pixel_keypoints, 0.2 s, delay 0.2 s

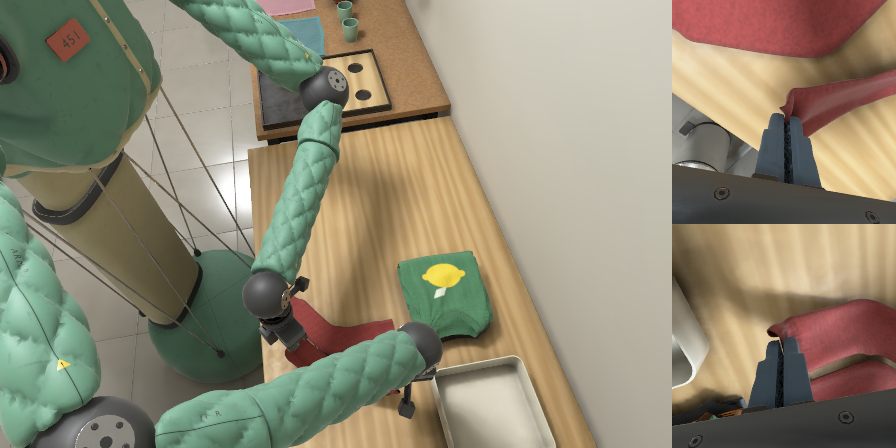R 123 330 950, -7 56 82, -99 6 -12, 3. L -98 265 1009, 16 63 76, 65 51 -56, 3. Base. Camera 1073, -6 -55 -83

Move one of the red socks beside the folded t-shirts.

R563689493559716495545718493 L435624491453671490445658494 B500500500
